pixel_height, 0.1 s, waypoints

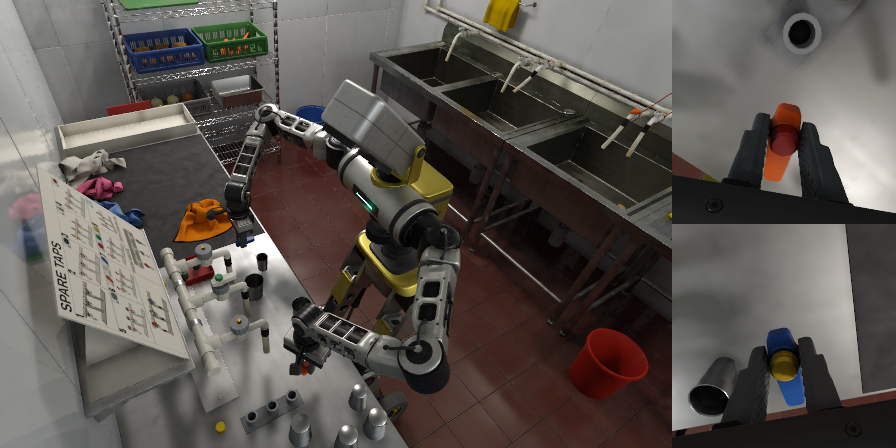R -248 1017 986, -1 100 -1, -50 0 86, 24. L -9 1021 547, -1 100 0, -87 0 49, 24. Base. Camera 1095, 5 68 73, 100 -7 0

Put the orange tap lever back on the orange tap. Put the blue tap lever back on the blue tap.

R239231128501499499476 L302356117501500499476 B500500500
